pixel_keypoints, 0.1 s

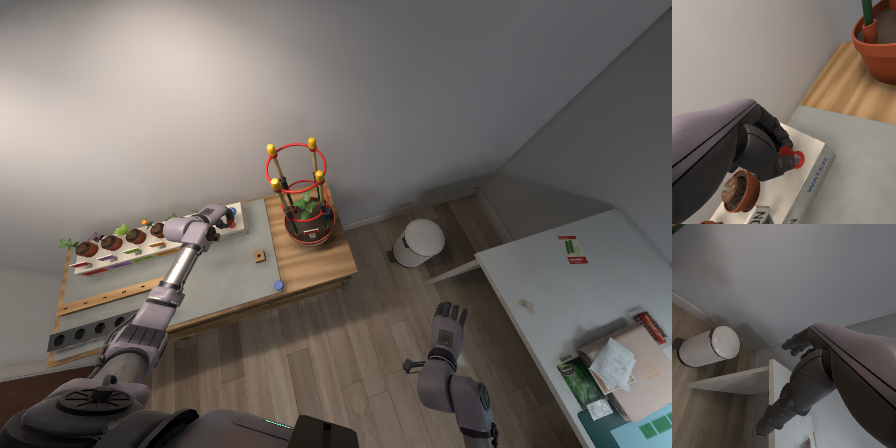R 333 311 686, 55 22 80, 12 -97 19, 96, tips 15 -12 123, 26 105 124, 5 106 125, -16 106 122, -40 102 103. L -427 -7 892, 0 34 94, -22 92 -33, 8, tips 15 -35 124, 22 -59 125, 5 -57 125, -12 -43 56, -28 -40 51. Base. Camera 923, 0 -40 -92

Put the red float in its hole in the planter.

R600659500 L378479506392500507394494503t500501500i500499500m500499500r500500500l500500500 B500500500
